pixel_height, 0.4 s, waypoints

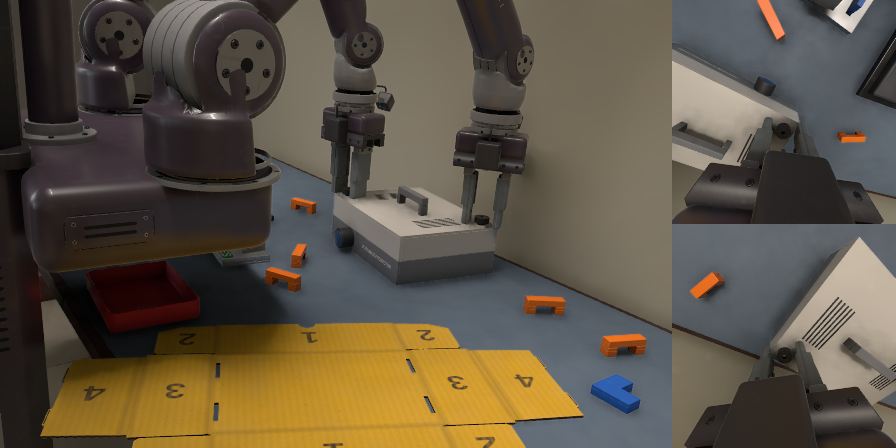R 227 275 912, 0 100 0, -94 0 34, 33. L 36 275 1029, 0 100 -1, -67 0 74, 33. Base. Camera 360, 2 31 95, 100 -6 0

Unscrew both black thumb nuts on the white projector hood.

R481215085500500500467 L348187085500500500467 B500500500
